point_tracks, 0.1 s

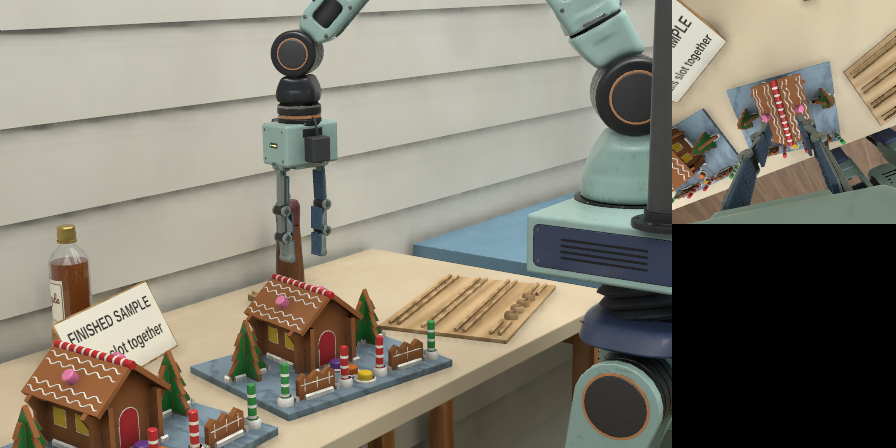R -49 30 1549, 2 98 22, 78 -15 61, 46. Base. Camera 549, -3 -98 -22
0: (299.9, 162.9, 1.523)
1: (284.4, 246.6, 1.529)
2: (319.6, 239.3, 1.569)
base: (0.000, 0.000, 0.000)

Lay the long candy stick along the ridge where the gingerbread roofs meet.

0: (312.2, 134.6, 1.498)
1: (287.4, 221.7, 1.494)
2: (340.8, 211.4, 1.554)
